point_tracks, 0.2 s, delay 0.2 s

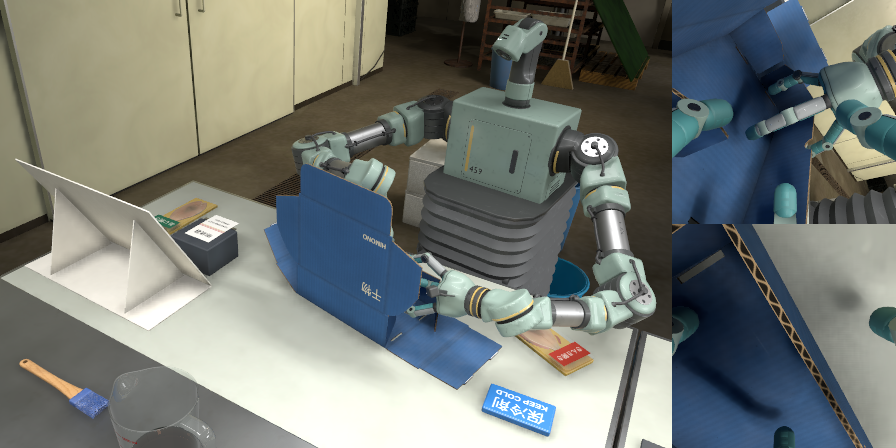R 82 108 1375, -1 86 52, 98 11 -18, 125, tips 0 -70 147, 61 35 147, -61 35 147. L 154 119 1213, -72 -18 67, -11 -93 -36, 79, tips 0 48 147, 41 -23 147, -42 -23 147. Base. Camera 803, 4 -87 -49
0: (371.5, 225.4, 1.313)
1: (339.6, 264.9, 1.388)
2: (400.1, 272.6, 1.363)
3: (0.000, -0.070, 0.147)
4: (0.061, 0.035, 0.147)
5: (-0.061, 0.035, 0.147)
10: (458.1, 295.0, 1.132)
11: (407.2, 258.4, 1.195)
12: (410.3, 300.8, 1.231)
13: (0.000, 0.048, 0.147)
14: (0.041, -0.023, 0.147)
15: (-0.042, -0.023, 0.147)
base: (0.000, 0.000, 0.000)

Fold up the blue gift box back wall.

0: (371.3, 218.5, 1.308)
1: (340.5, 259.1, 1.382)
2: (400.2, 266.5, 1.354)
3: (0.000, -0.068, 0.147)
4: (0.060, 0.034, 0.147)
5: (-0.060, 0.034, 0.147)
10: (457.4, 299.9, 1.136)
11: (406.1, 260.4, 1.196)
12: (409.4, 308.2, 1.237)
13: (0.000, 0.047, 0.147)
14: (0.050, -0.035, 0.147)
15: (-0.042, -0.034, 0.146)
